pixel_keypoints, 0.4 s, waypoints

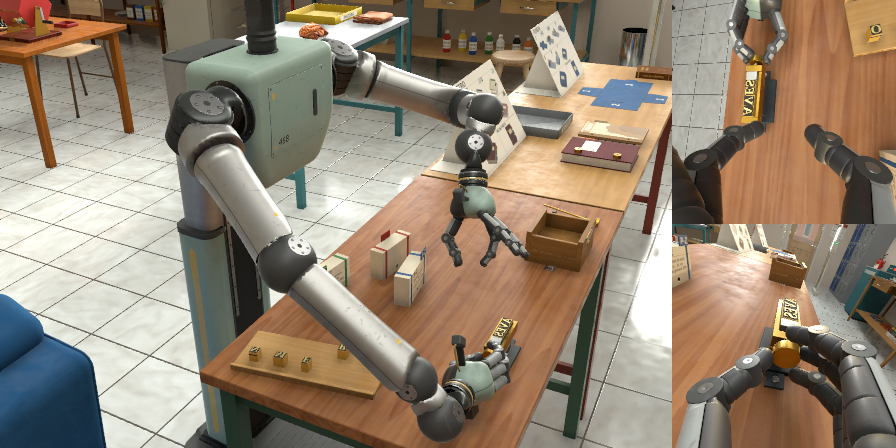R 285 253 1365, 49 -27 83, 83 -13 -54, 23, tips 0 -19 144, 23 11 144, 0 22 147, -23 11 144. L 275 70 1465, -4 99 -13, -83 4 55, 38, tips 0 29 145, 23 -103 129, 0 -27 147, -23 -102 129. Base. Camera 1714, -3 -89 -46

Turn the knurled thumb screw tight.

R628739499644689492655705506t500505499i500504502m500490497r500504502 L634463500621550499646550501t500500500i500500500m500500500 B500500500
